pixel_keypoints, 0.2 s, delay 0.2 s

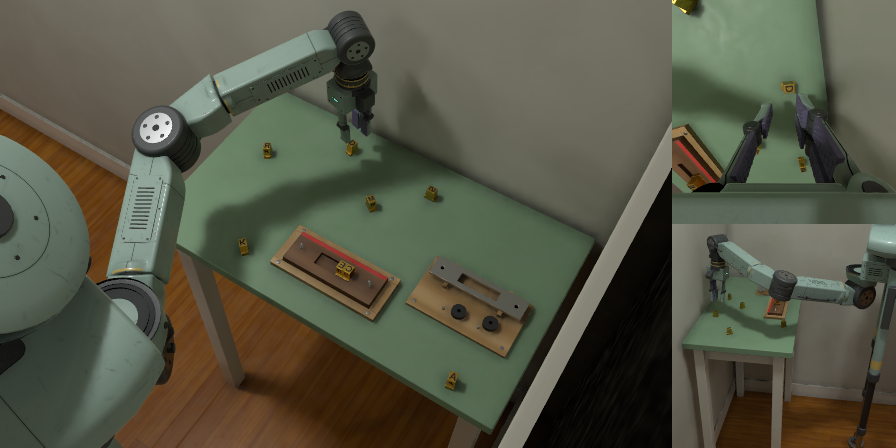R 35 -190 1464, 4 53 85, 76 -57 32, 30. Base. Camera 1195, -2 -56 -83

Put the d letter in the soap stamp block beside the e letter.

R517299527509372522525352524 B500500500
